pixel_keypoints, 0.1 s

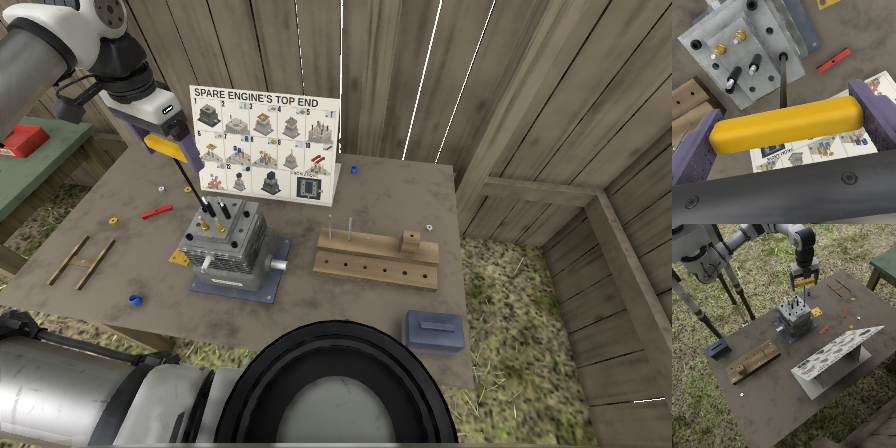R -291 -123 522, 1 58 82, -89 -37 27, 99. Base. Head 0 54. Camera 694, 0 -59 -81

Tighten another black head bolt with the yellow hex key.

R299303503345425479330372523 B500500500
